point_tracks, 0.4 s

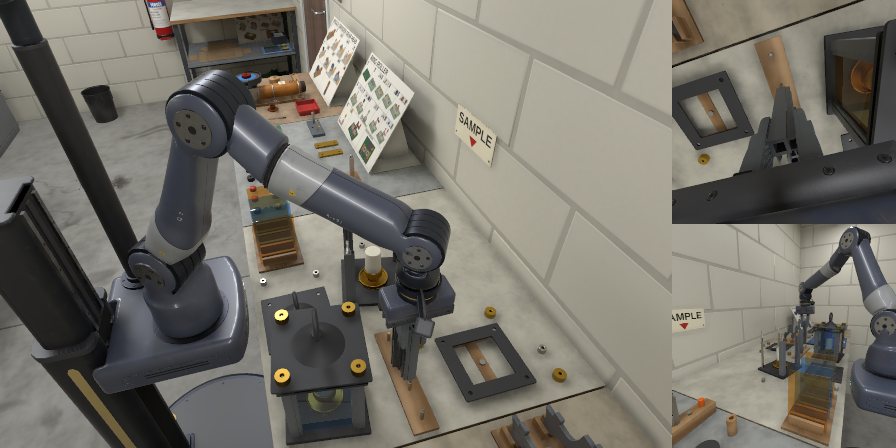R 131 196 745, 5 78 63, -97 19 -16, 23. Base. Camera 1652, -5 -78 -63
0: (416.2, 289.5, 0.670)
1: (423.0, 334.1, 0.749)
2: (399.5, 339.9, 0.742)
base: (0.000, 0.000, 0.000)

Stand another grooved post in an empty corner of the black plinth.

0: (420.8, 238.0, 0.614)
1: (420.8, 293.5, 0.691)
2: (409.2, 296.5, 0.687)
